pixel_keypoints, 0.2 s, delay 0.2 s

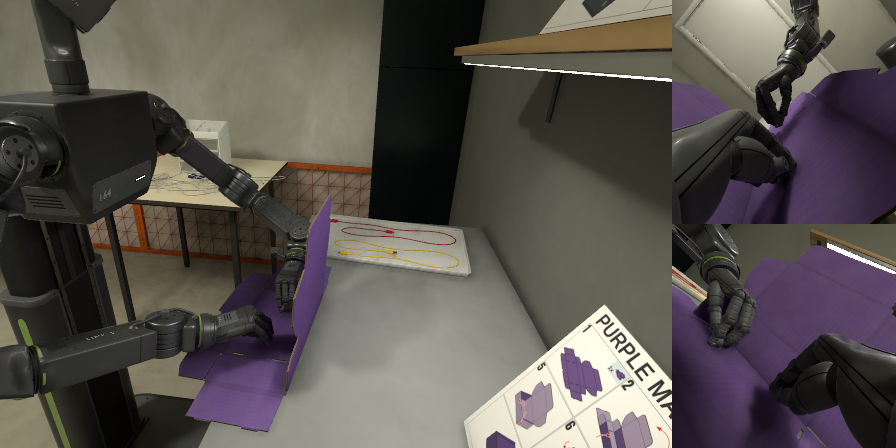R -149 231 810, 58 59 56, 71 -71 1, 0, tips 11 39 103, 18 42 106, 3 41 105, -11 38 102, -23 40 92. L -128 202 920, -8 99 -6, 16 7 98, 0, tips 10 -46 101, 16 -42 104, 2 -40 104, -10 -42 102, -23 -44 92. Base. Camera 1392, 3 -91 -40

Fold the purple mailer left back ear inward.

R395673279411727319421715332t503508497i499492497m500498499r501503500l500504500 L453555506447628504445630504t505481488i501516493m502507497r500500500 B500500500
